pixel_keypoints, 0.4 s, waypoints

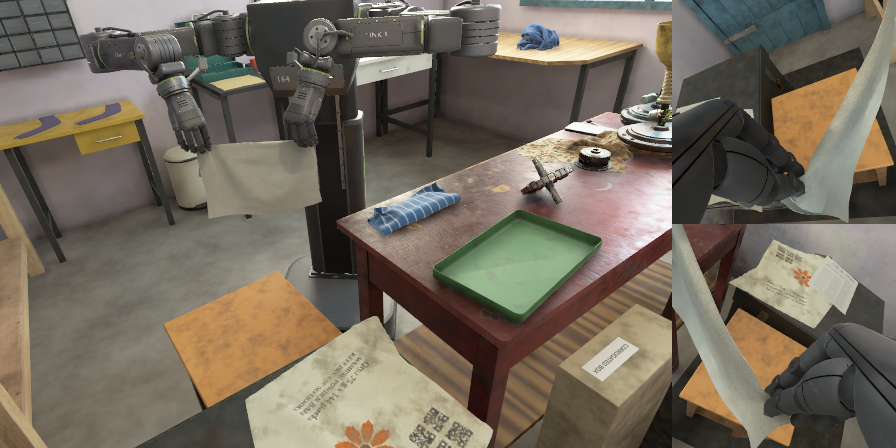R -285 -168 927, 8 69 72, 48 60 -64, 0, tips 13 35 106, 19 43 106, 4 43 107, -10 38 102, -24 40 91. L -72 -177 910, 8 70 71, 51 -64 57, 0, tips 12 -32 106, 18 -42 105, 3 -41 105, -10 -38 102, -23 -39 92. Base. Camera 1305, -7 -85 -52

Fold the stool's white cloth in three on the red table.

R350308500367379502371387498t501518494i498490496m500494497l500500500 L457296502468371500463378500t501483494i499509497m501504498l500500500 B511529640
